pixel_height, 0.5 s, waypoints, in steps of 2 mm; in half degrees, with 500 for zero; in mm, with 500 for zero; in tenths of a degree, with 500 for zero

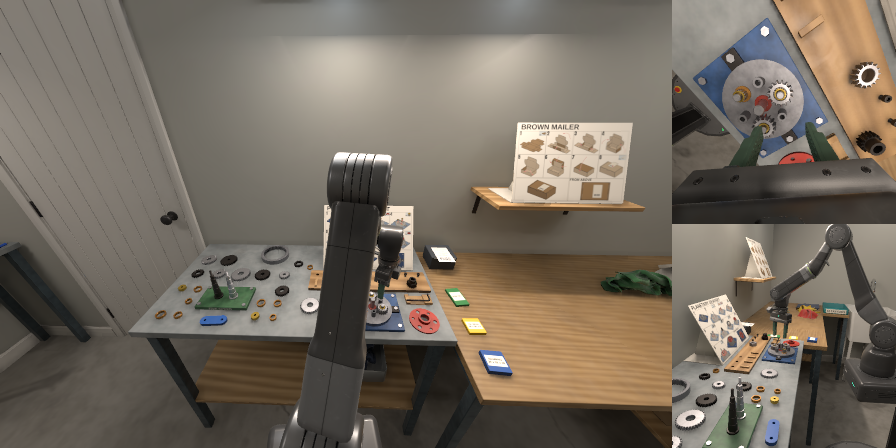R 174 603 599, 0 100 0, 50 0 87, 57. Base. Camera 1552, 0 48 87, 100 0 0

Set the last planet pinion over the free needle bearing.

R380270460500486499500 B500500500
